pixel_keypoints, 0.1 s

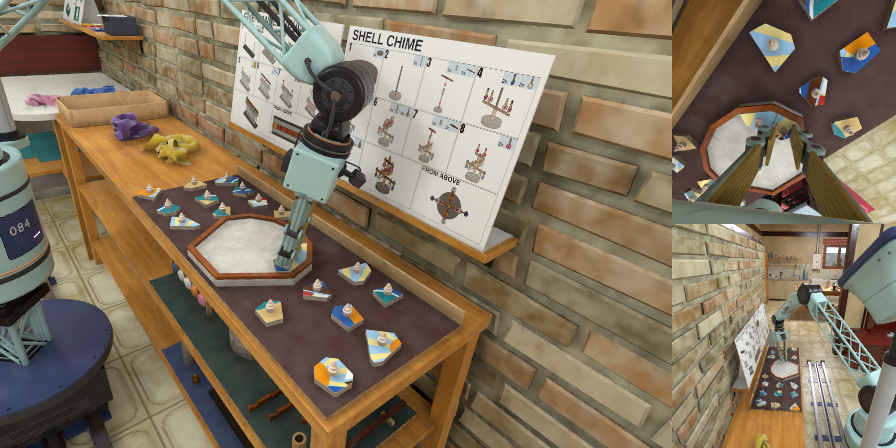R -95 57 841, -32 80 51, -21 46 -86, 28. Base. Camera 522, 7 -88 -48

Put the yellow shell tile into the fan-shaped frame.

R469465497456529497448547497 B500500500
